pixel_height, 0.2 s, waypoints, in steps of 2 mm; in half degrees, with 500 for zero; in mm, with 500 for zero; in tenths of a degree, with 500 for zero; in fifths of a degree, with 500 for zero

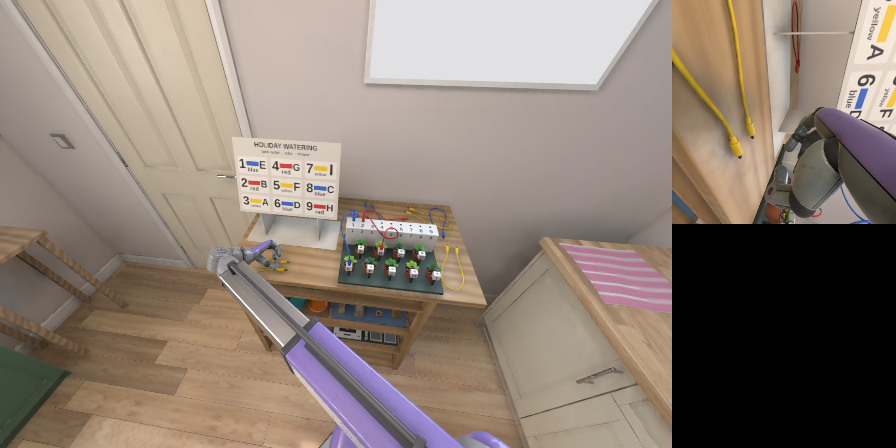R -212 709 562, 77 63 -2, 6 -4 100, 7, tips 17 29 104, 18 66 105, 6 36 86, -8 31 78, -18 32 70. Base. Head 18 43. Camera 1686, 0 68 74, 100 0 0

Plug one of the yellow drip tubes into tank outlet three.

R280263477500500499501t500500500i500499501m500500500r500500500l501500500 B500500500
